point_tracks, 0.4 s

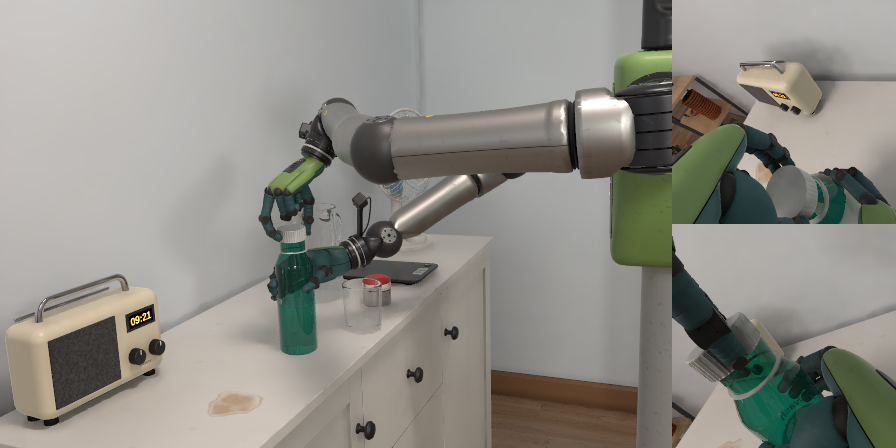R -83 113 1373, -42 52 -75, -88 -4 47, 53, tips 15 11 124, 20 77 125, 4 80 125, -12 83 121, -28 102 103. L -84 13 1361, 6 98 20, 89 -15 44, 43, tips 15 -13 124, 25 -71 125, 8 -71 125, -10 -43 56, -22 -42 51. Camera 499, -5 -98 -19
0: (318.0, 249.4, 1.462)
1: (306.6, 286.8, 1.356)
2: (272.4, 283.5, 1.390)
3: (0.015, 0.011, 0.124)
4: (0.020, 0.077, 0.125)
5: (0.004, 0.080, 0.125)
6: (-0.012, 0.083, 0.121)
7: (-0.028, 0.102, 0.103)
10: (283.3, 164.4, 1.337)
11: (304.0, 227.7, 1.375)
12: (272.2, 233.0, 1.347)
13: (0.015, -0.013, 0.124)
14: (0.025, -0.071, 0.125)
15: (0.008, -0.071, 0.125)
16: (-0.010, -0.043, 0.056)
17: (-0.022, -0.042, 0.051)

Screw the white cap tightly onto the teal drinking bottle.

0: (317.8, 249.5, 1.462)
1: (302.7, 286.5, 1.359)
2: (275.7, 284.0, 1.386)
3: (0.016, 0.054, 0.112)
4: (0.020, 0.050, 0.118)
5: (0.004, 0.064, 0.121)
6: (-0.012, 0.076, 0.121)
10: (280.1, 165.9, 1.340)
11: (296.9, 229.8, 1.374)
12: (272.6, 233.7, 1.353)
13: (0.023, -0.060, 0.108)
14: (0.021, -0.047, 0.117)
15: (0.006, -0.050, 0.116)
16: (-0.010, -0.043, 0.055)
